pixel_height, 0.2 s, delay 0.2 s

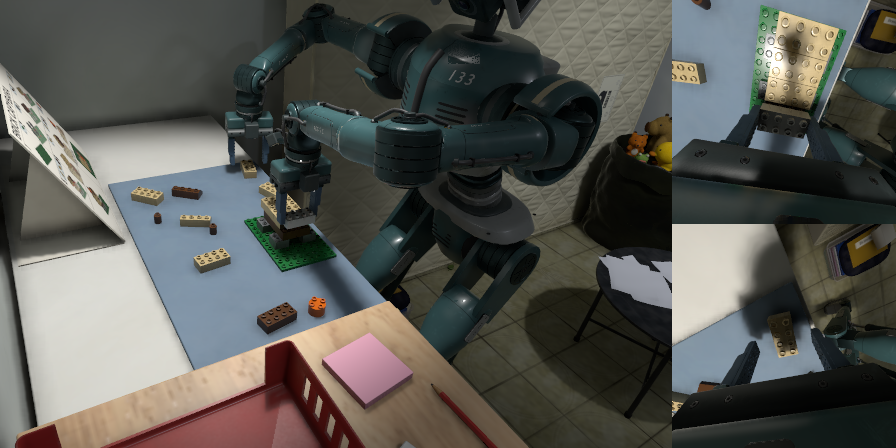R -160 610 1189, 0 100 1, 95 0 32, 72. L -17 565 880, -1 100 0, 86 0 52, 62. Base. Camera 659, 6 55 83, 99 -11 0

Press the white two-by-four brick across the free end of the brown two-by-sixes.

R248165028500500500471 L296220074500500500490
